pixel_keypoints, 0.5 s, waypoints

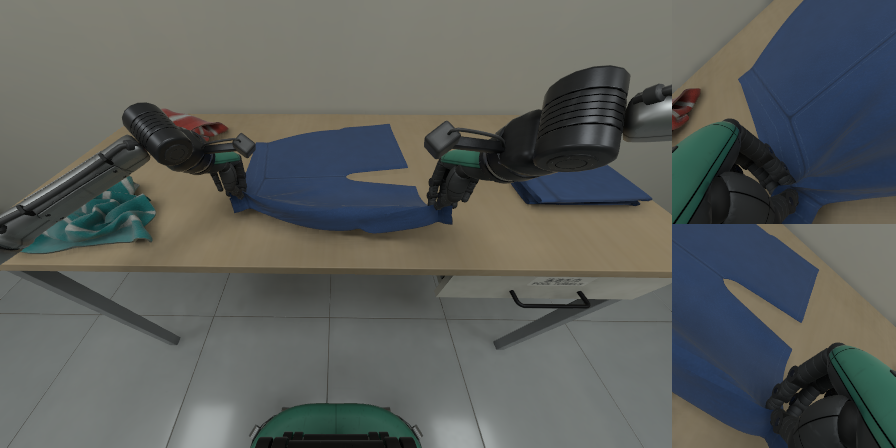R 187 -34 404, -1 66 75, 0 -75 66, 0, tips 17 48 121, 24 57 126, 4 55 124, -12 51 122, -28 53 109. L -220 -68 514, 0 66 75, 0 75 -66, 0, tips 16 -45 121, 18 -59 126, 4 -56 125, -13 -51 121, -28 -53 109. Base. Head 0 35. Camera 1196, 0 -66 -75

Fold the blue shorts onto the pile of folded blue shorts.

R650320371615442399610431403t503523486i495479490m501493496r500500500l500499500 L375370425397453438399445439t504474485i503521491m501509495r500499500l500500500 B500500500
